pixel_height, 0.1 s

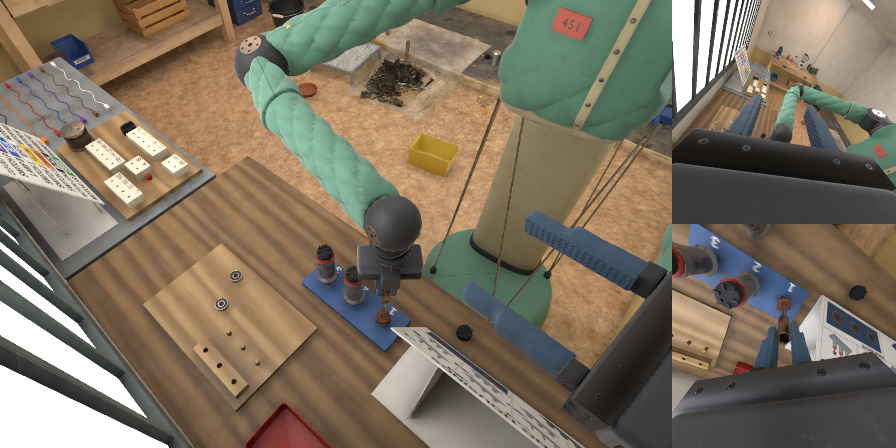R 64 714 387, 0 100 -1, 100 0 -1, 17. L 113 251 154, -65 10 75, 71 -26 65, 60. Base. Camera 888, -4 79 61, 100 5 0

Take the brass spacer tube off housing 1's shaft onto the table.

R399279194500500500483 L512263637 B500500500
